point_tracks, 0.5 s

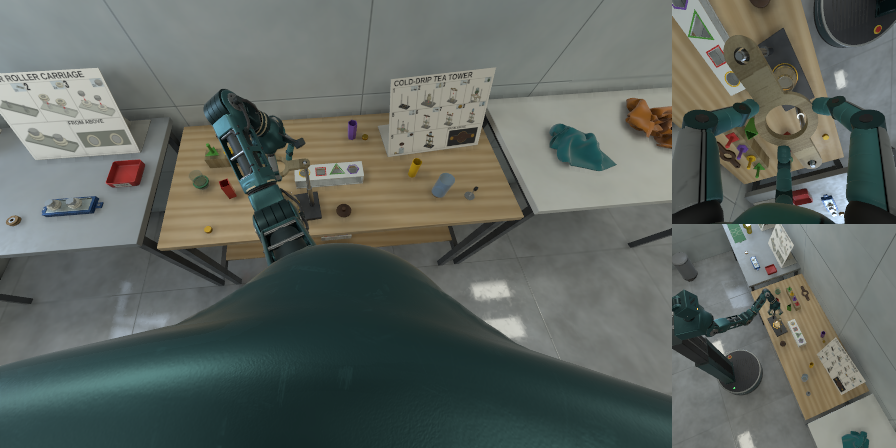R -176 -177 749, 0 43 90, -75 59 -28, 72, tips 0 -41 152, 39 23 152, -40 23 152. Base. Camera 882, 0 -43 -90
0: (266.1, 133.5, 0.641)
1: (288.5, 155.9, 0.762)
2: (263.3, 172.0, 0.736)
3: (0.000, -0.041, 0.152)
4: (0.039, 0.023, 0.152)
5: (-0.040, 0.023, 0.152)
base: (0.000, 0.000, 0.000)

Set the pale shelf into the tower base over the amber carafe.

0: (268.7, 140.3, 0.663)
1: (288.1, 162.2, 0.782)
2: (267.6, 175.6, 0.760)
3: (0.000, -0.031, 0.150)
4: (0.020, 0.014, 0.148)
5: (-0.020, 0.019, 0.148)
